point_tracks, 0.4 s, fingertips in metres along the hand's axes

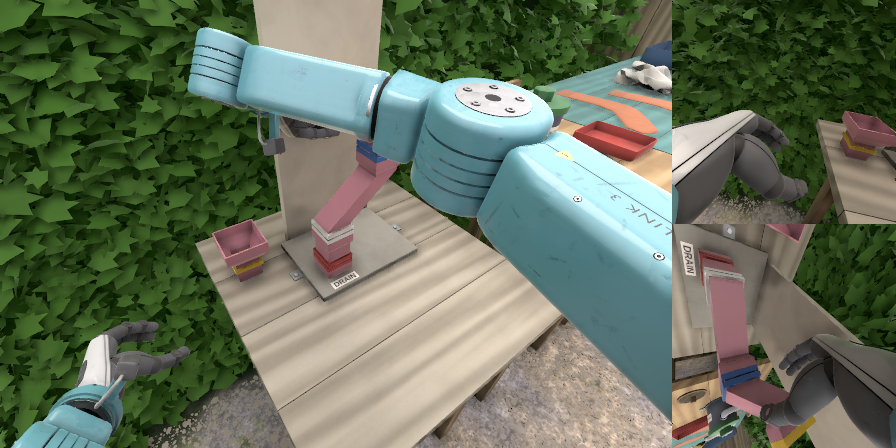R 8 -169 543, 91 -7 41, -41 2 91, 58, tips 15 10 124, 21 83 126, 4 84 125. L -261 179 496, 38 6 92, 87 32 -38, 57, tips 15 -11 125, 21 -83 126, 4 -83 126. Base. Head -20 40. Camera 523, 0 -77 -64
0: (268.5, 117.1, 0.494)
1: (350.8, 113.9, 0.507)
2: (330.6, 128.2, 0.579)
3 thumb: (0.015, 0.010, 0.124)
4 index: (0.021, 0.083, 0.126)
5 middle: (0.004, 0.084, 0.125)
10: (74.7, 368.8, 0.385)
11: (180.3, 352.6, 0.481)
12: (146.4, 329.5, 0.510)
13 thumb: (0.015, -0.011, 0.125)
14 index: (0.021, -0.083, 0.126)
15 middle: (0.004, -0.083, 0.126)
base: (0.000, 0.000, 0.000)
head: (-0.355, 0.698)

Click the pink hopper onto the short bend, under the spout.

0: (264.2, 117.2, 0.490)
1: (347.5, 113.9, 0.504)
2: (326.6, 128.8, 0.577)
3 thumb: (0.015, 0.007, 0.125)
4 index: (0.021, 0.086, 0.126)
5 middle: (0.004, 0.086, 0.125)
10: (74.6, 368.6, 0.385)
11: (180.3, 352.5, 0.481)
12: (146.4, 329.3, 0.510)
13 thumb: (0.015, -0.010, 0.125)
base: (0.000, 0.000, -0.001)
head: (-0.357, 0.696)
